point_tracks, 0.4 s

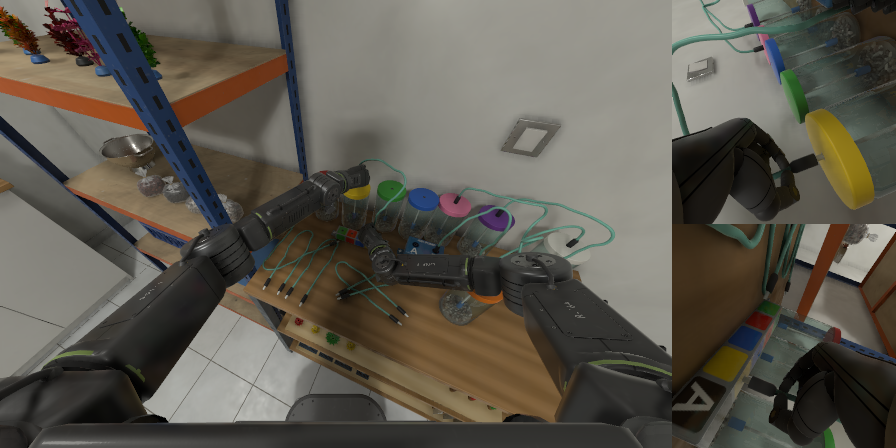R 129 22 772, 44 -36 82, -86 -44 26, 0, tips 15 31 90, 16 45 92, 6 38 53, -9 36 47, -18 35 43. L 72 -160 739, 5 -43 90, -100 4 7, 0, tips 15 -30 91, 16 -44 93, 6 -38 53, -9 -37 47, -18 -35 42. Base. Head 0 49. Camera 673, 0 -66 -75
0: (360.3, 245.0, 0.673)
1: (375.0, 230.8, 0.769)
2: (369.8, 228.2, 0.774)
3: (0.015, 0.031, 0.090)
4: (0.016, 0.045, 0.092)
5: (0.006, 0.038, 0.053)
6: (-0.009, 0.036, 0.047)
7: (-0.018, 0.035, 0.043)
10: (358.6, 184.6, 0.631)
11: (353.8, 174.7, 0.740)
12: (359.9, 174.4, 0.739)
13: (0.015, -0.030, 0.091)
14: (0.016, -0.044, 0.093)
15: (0.006, -0.038, 0.053)
16: (-0.009, -0.037, 0.047)
17: (-0.018, -0.035, 0.042)
base: (0.000, 0.000, 0.000)
head: (-0.001, 0.849)

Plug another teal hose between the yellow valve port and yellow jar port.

0: (360.5, 248.1, 0.688)
1: (374.8, 233.8, 0.784)
2: (369.7, 231.2, 0.789)
3: (0.019, 0.058, 0.067)
4: (0.023, 0.018, 0.066)
7: (-0.018, 0.035, 0.042)
10: (358.0, 189.6, 0.648)
11: (353.7, 179.2, 0.757)
12: (359.6, 178.9, 0.756)
13: (0.019, -0.055, 0.073)
14: (0.022, -0.021, 0.072)
15: (0.005, -0.038, 0.053)
16: (-0.009, -0.037, 0.046)
17: (-0.018, -0.034, 0.043)
head: (0.001, 0.848)
